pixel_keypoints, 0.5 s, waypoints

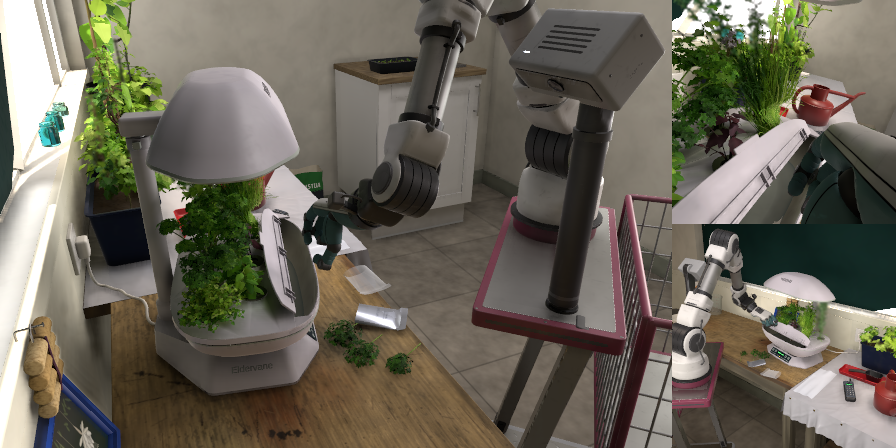R -41 51 879, -40 81 43, -33 -56 76, 22, tips 17 21 107, 17 73 108, 6 43 74, -10 40 66. Camera 588, -3 -91 -42

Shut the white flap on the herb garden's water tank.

R517476407488581428485549435t500499500i500501500m500500500r500500500
